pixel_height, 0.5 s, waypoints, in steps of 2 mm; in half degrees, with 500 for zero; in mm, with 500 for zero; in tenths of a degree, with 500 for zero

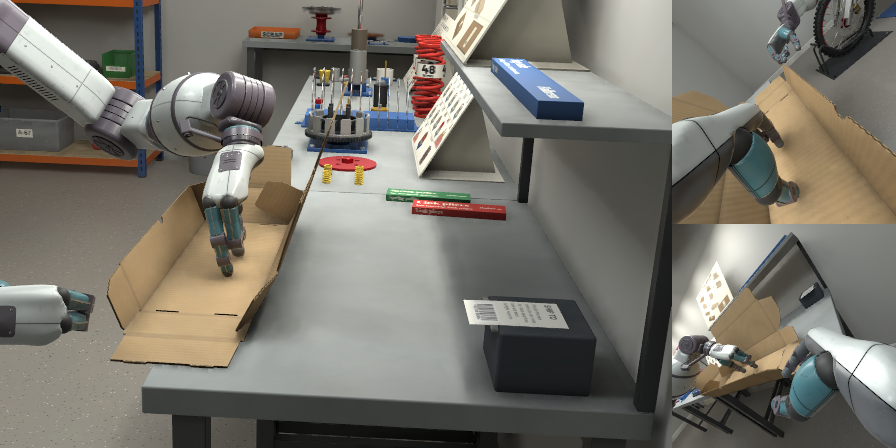R -327 427 1029, 7 32 95, 100 0 -7, 21, tips 21 29 153, 22 87 155, 9 54 93. L -145 458 1325, 12 99 -2, 8 1 100, 44, tips 21 -13 153, 21 -102 155, 8 -54 93. Base. Camera 1221, 1 29 96, 100 -4 0

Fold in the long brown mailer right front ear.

R071298394500500500499t500500500i500500500m500500499 L231263374500500501499t503499500i500497500m500500500 B500500500
